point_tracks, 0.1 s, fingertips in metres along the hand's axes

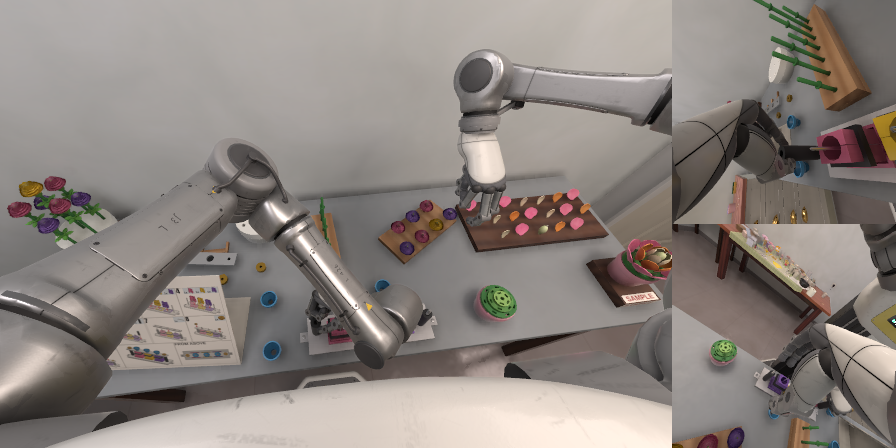R 275 -42 567, 0 57 82, 11 82 -56, 58, tips 13 14 134, 26 88 136, 7 88 135, -11 44 71. L -44 230 638, -47 74 49, 59 67 -45, 8, tips 16 -34 133, 17 -69 135, 7 -48 68, -12 -46 60. Base. Head -6 55. Camera 785, 0 -57 -82
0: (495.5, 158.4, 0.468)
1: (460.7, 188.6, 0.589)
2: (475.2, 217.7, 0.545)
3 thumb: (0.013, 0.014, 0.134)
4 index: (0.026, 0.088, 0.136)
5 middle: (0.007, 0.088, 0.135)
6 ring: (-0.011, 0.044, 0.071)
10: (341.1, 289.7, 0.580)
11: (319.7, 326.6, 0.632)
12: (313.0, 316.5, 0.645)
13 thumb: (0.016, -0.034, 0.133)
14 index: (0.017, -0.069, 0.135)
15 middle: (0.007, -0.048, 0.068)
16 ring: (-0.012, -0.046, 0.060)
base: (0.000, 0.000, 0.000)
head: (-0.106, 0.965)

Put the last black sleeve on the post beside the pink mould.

0: (495.5, 158.7, 0.468)
1: (460.8, 188.7, 0.589)
2: (475.4, 217.9, 0.545)
3 thumb: (0.012, 0.013, 0.134)
10: (340.6, 294.8, 0.602)
11: (319.2, 328.4, 0.656)
12: (314.6, 321.4, 0.665)
13 thumb: (0.013, -0.044, 0.131)
14 index: (0.018, -0.058, 0.132)
